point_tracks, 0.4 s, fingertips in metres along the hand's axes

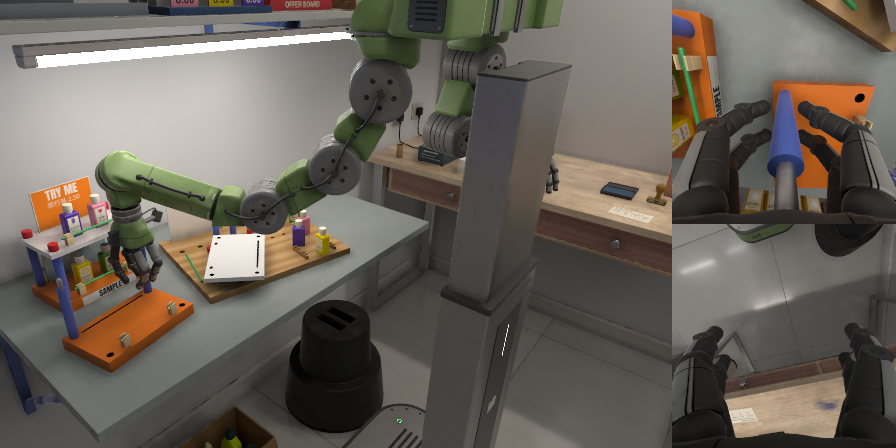R 630 -138 1577, -2 90 43, -59 -36 72, 126, tips 18 -74 147, 18 74 147, -18 74 147, -18 -74 147. L -448 121 1111, -2 90 44, 88 22 -42, 29, tips 18 22 146, 18 -23 146, -18 -22 146, -18 22 146. Base. Camera 677, 2 -90 -44
0: (537.8, 144.1, 1.525)
1: (551.1, 187.2, 1.525)
2: (511.1, 173.7, 1.630)
3 thumb: (0.018, -0.074, 0.147)
4 index: (0.018, 0.074, 0.147)
5 middle: (-0.018, 0.074, 0.147)
6 ring: (-0.018, -0.074, 0.147)
10: (129.0, 229.0, 1.058)
11: (145.4, 279.1, 1.100)
12: (130.1, 273.4, 1.121)
13 thumb: (0.018, 0.022, 0.146)
14 index: (0.018, -0.023, 0.146)
15 middle: (-0.018, -0.022, 0.146)
16 ring: (-0.018, 0.022, 0.146)
base: (0.000, 0.000, 0.000)

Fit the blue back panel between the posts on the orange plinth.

0: (537.9, 144.2, 1.525)
1: (551.1, 187.3, 1.525)
2: (511.1, 173.7, 1.630)
10: (129.3, 228.0, 1.058)
11: (145.4, 278.3, 1.100)
12: (130.1, 272.5, 1.120)
15 middle: (-0.018, -0.021, 0.146)
16 ring: (-0.018, 0.021, 0.147)
